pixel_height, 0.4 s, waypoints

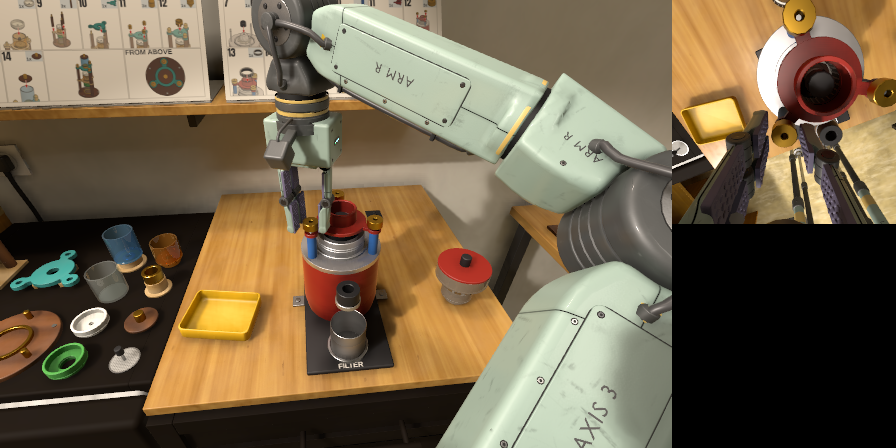R -38 265 395, 1 100 0, 95 -1 -31, 30. Base. Head -1 35. Camera 476, 0 57 82, 100 0 0

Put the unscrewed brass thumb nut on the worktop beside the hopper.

R309216210500602501484 E500500
